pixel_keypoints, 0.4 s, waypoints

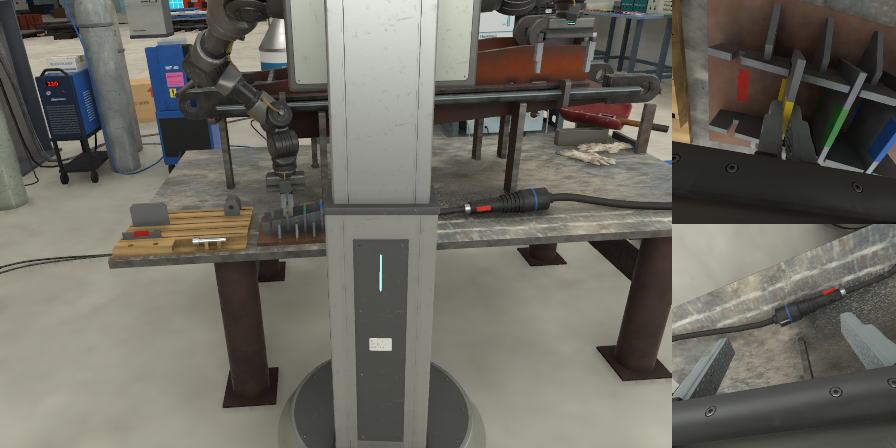R 576 -399 1317, 3 91 42, -100 0 8, 110. L -144 -36 1548, 3 91 42, 100 -5 3, 6. Base. Camera 678, -4 -91 -42

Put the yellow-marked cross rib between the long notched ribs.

R730190500 L449429503455485503449485503 B500500500
